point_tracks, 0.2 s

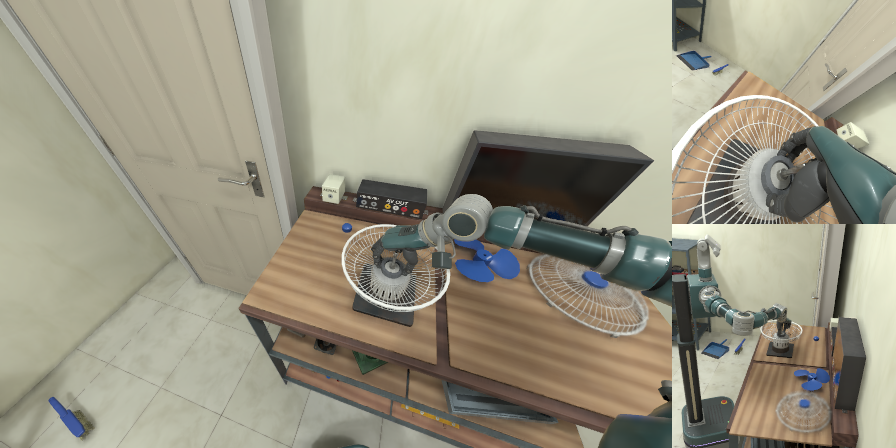R 141 106 566, 0 74 67, -87 -33 36, 47, tips 15 13 124, 24 75 125, 6 76 125, -10 41 58, -21 40 52. Base. Camera 593, 0 -74 -67
0: (399.7, 231.2, 0.486)
1: (403.7, 270.4, 0.554)
2: (378.0, 259.9, 0.579)
3: (0.015, 0.013, 0.124)
4: (0.024, 0.075, 0.125)
5: (0.006, 0.076, 0.125)
6: (-0.010, 0.041, 0.058)
7: (-0.021, 0.040, 0.052)
base: (0.000, 0.000, 0.000)

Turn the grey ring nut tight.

0: (400.0, 230.5, 0.486)
1: (399.7, 270.9, 0.553)
2: (382.6, 258.6, 0.581)
3: (0.016, 0.030, 0.122)
4: (0.023, 0.065, 0.123)
5: (0.006, 0.065, 0.122)
6: (-0.010, 0.042, 0.056)
7: (-0.021, 0.041, 0.052)
